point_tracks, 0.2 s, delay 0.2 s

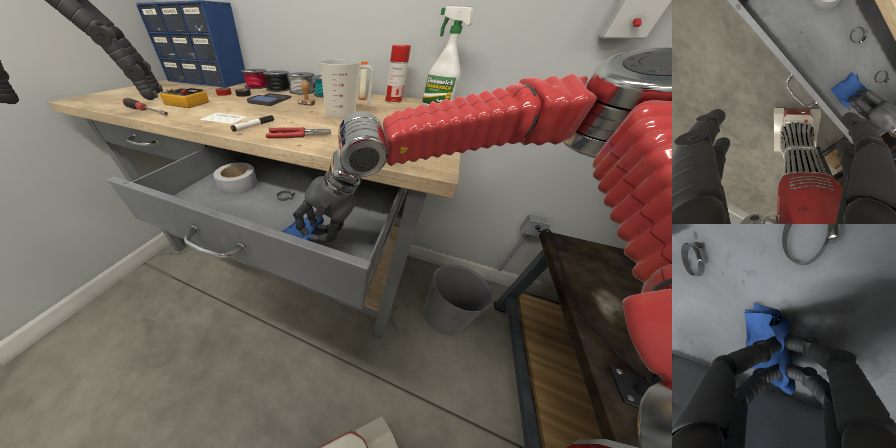R -52 13 519, -38 57 73, 83 56 0, 0, tips 18 -8 144, 18 8 143, -18 8 143, -18 -8 143. L -306 -158 268, 0 75 66, 93 -24 27, 126, tips 18 74 147, 18 -74 147, -18 -74 147, -18 74 147. Camera 1130, 0 -75 -66
0: (332.0, 194.2, 0.432)
1: (308.6, 226.4, 0.519)
2: (315.9, 231.4, 0.519)
3: (0.018, -0.008, 0.144)
4: (0.018, 0.008, 0.143)
5: (-0.018, 0.008, 0.143)
6: (-0.018, -0.008, 0.143)
10: (-33.6, -76.7, 0.189)
11: (146.8, 83.9, 0.288)
12: (-8.2, 93.6, 0.249)
13: (0.018, 0.074, 0.147)
14: (0.018, -0.074, 0.147)
15: (-0.018, -0.074, 0.147)
16: (-0.018, 0.074, 0.147)

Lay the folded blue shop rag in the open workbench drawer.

0: (336.6, 197.5, 0.432)
1: (312.4, 229.2, 0.520)
2: (319.7, 234.2, 0.520)
3: (0.018, 0.012, 0.133)
4: (0.018, -0.020, 0.127)
5: (-0.018, -0.019, 0.128)
6: (-0.018, 0.020, 0.127)
10: (-33.4, -76.5, 0.189)
11: (146.9, 84.0, 0.288)
12: (-8.1, 93.7, 0.249)
